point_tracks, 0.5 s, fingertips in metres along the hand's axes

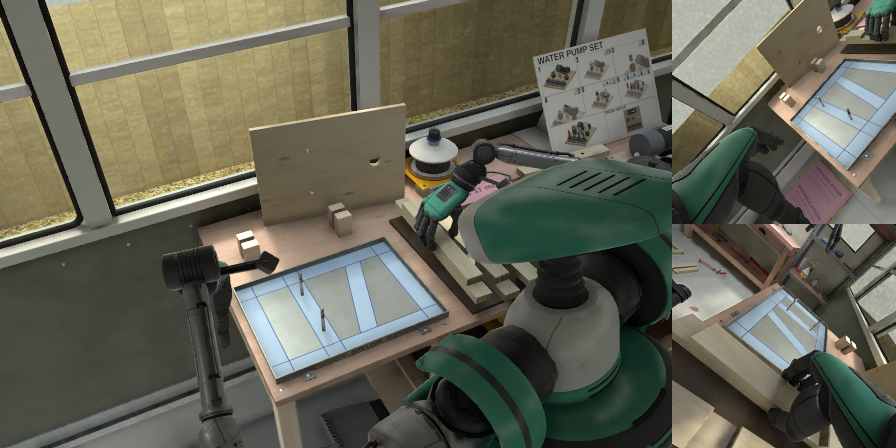R 239 38 1388, 4 80 60, -89 30 -34, 31, tips 17 25 124, 21 72 125, 4 71 125, -13 70 121, -27 69 109. L -186 150 1016, 5 80 60, 16 59 -79, 96, tips 15 12 123, 21 -106 124, 4 -106 125, -13 -107 122, -28 -104 102. Base. Camera 950, -6 -79 -60
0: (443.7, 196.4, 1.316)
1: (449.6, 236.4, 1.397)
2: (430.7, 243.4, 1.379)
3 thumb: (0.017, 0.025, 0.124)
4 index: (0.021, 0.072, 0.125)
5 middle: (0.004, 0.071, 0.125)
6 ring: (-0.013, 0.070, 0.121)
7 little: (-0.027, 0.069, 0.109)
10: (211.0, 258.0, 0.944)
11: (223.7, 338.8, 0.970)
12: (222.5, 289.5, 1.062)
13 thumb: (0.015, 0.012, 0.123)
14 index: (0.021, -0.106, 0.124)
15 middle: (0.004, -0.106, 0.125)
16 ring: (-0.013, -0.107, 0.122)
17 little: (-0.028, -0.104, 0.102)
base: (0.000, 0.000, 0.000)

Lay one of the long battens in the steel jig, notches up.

0: (420.9, 198.4, 1.235)
1: (423.3, 240.2, 1.318)
2: (414.9, 249.4, 1.294)
3 thumb: (0.016, 0.058, 0.111)
4 index: (0.021, 0.050, 0.119)
5 middle: (0.004, 0.061, 0.122)
6 ring: (-0.012, 0.064, 0.120)
7 little: (-0.027, 0.068, 0.109)
10: (210.8, 258.3, 0.944)
11: (223.6, 339.0, 0.970)
12: (222.4, 289.7, 1.062)
